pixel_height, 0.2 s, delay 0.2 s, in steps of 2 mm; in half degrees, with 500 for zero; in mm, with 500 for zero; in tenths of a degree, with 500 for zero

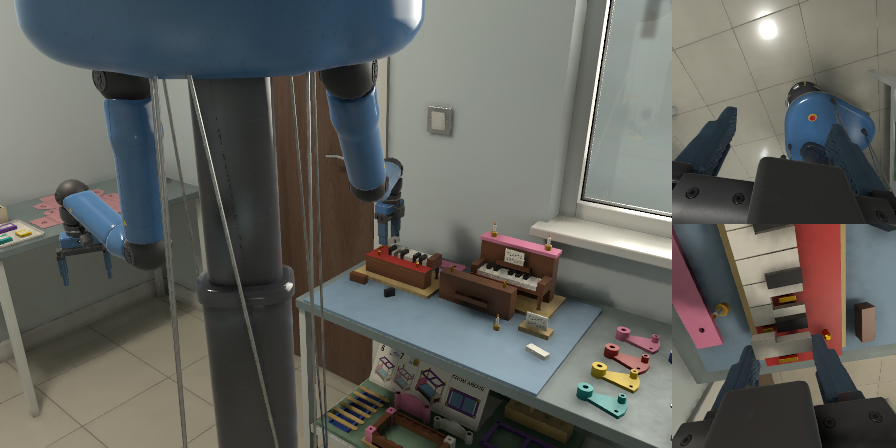R 159 710 1684, 1 100 0, -64 0 -77, 55. L -651 664 1343, 0 100 0, 92 0 39, 94. Base. Camera 1563, 0 37 93, 100 1 0

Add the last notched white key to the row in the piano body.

R388237425500500500492 L087275449 B500500500
